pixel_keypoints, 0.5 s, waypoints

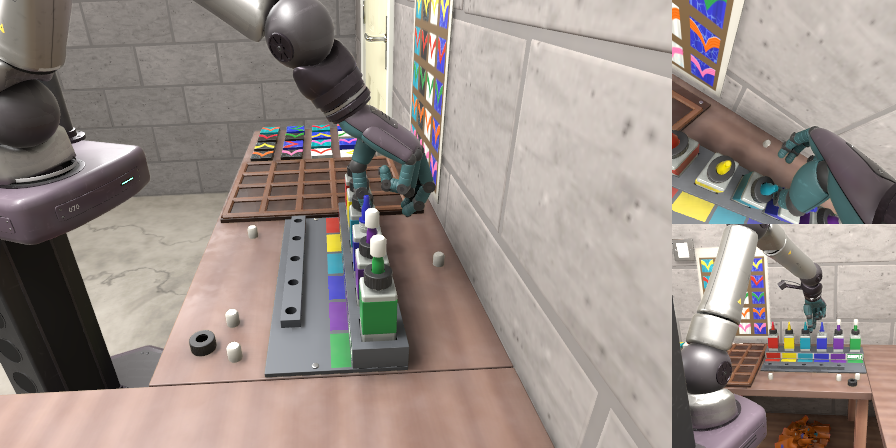R 66 -29 613, -4 88 47, 100 6 -3, 39, tips 11 22 124, 23 76 125, 6 76 126, -10 40 66, -21 39 60. Base. Camera 370, -4 -88 -47

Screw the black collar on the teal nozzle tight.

R520325539500459528549456522t508492501i500500500m500500500r500500500l500500500 B500500500
